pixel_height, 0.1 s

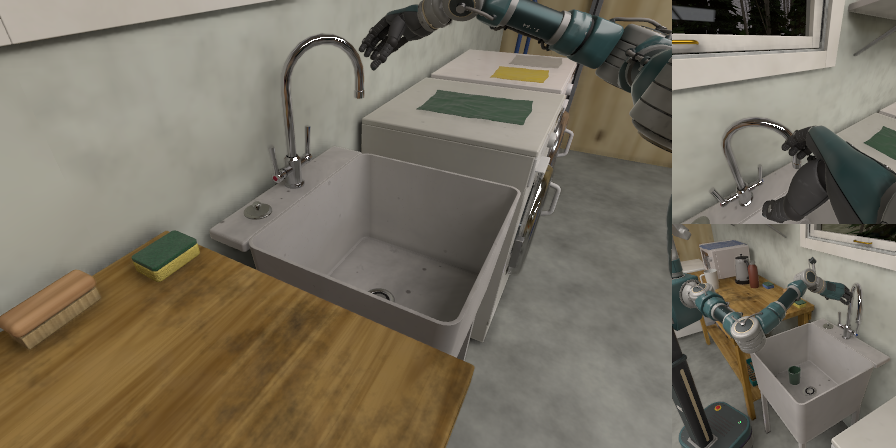R 69 191 909, -66 75 -1, -17 -14 98, 75, tips 15 2 125, 21 92 125, 4 91 125, -12 93 122, -27 90 109. Camera 812, -1 57 82, 100 2 0

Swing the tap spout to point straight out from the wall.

R372054619498505502493t500505500i500494500m500494500r500494500l499497500
